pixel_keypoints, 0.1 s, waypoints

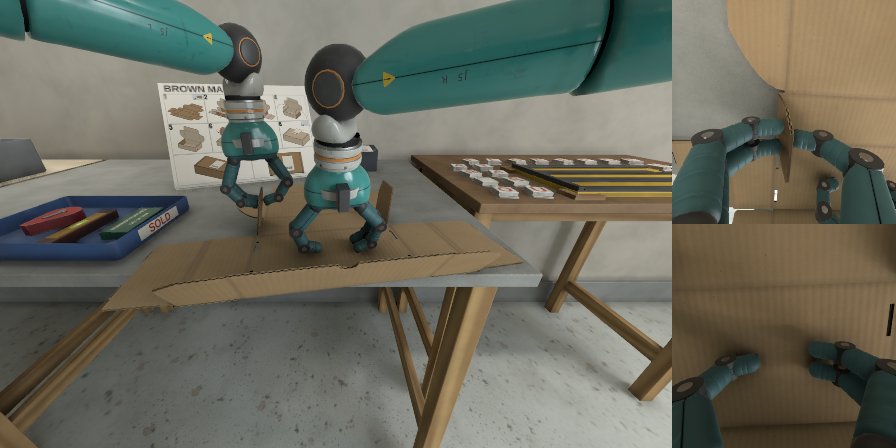R 1 41 404, -1 81 59, 98 -10 15, 47, tips 0 -32 130, 12 32 131, -12 33 130. L -141 -35 465, 1 89 46, 98 -10 15, 6, tips 0 15 129, 12 -8 131, -12 -9 130. Base. Head 0 26. Camera 219, 0 -90 -44

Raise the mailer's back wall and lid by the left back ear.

R502453519478553513520545517t500499502i500500500m500502506 L408373505426471503414473505t500496500i500504500m500505500 B500500500 E499500
